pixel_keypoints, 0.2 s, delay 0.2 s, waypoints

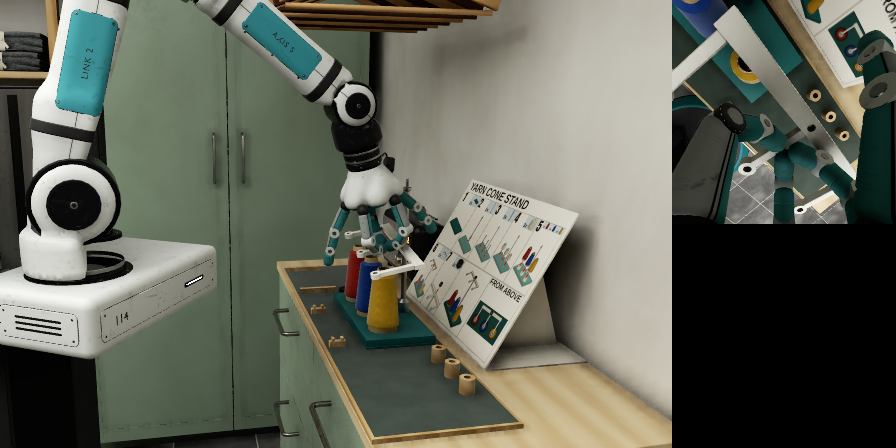R 83 43 1109, 24 92 32, 20 27 -94, 7, tips 0 -10 132, 93 -30 143, 7 10 133, -7 10 133, -94 -30 143. Base. Camera 463, 1 -98 -20

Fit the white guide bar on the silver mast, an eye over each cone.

R531368550545463545547467551t500509493i497501501m494491491r506491491l504501501 B500500500
